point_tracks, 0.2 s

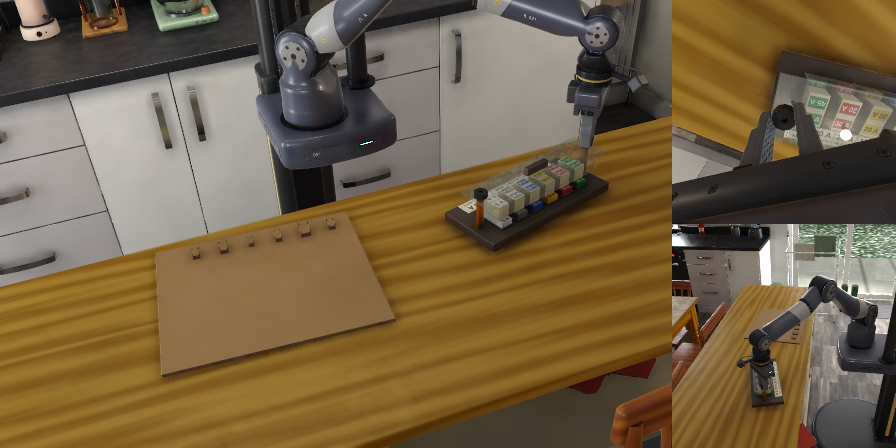R 501 -172 1387, 10 81 58, -45 55 -70, 23. Base. Camera 823, -9 -81 -58
0: (593.2, 80.6, 1.317)
1: (588.5, 131.5, 1.402)
2: (584.2, 141.6, 1.372)
base: (0.000, 0.000, 0.000)

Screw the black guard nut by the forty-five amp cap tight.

0: (592.1, 80.6, 1.318)
1: (588.2, 134.8, 1.391)
2: (581.6, 138.3, 1.383)
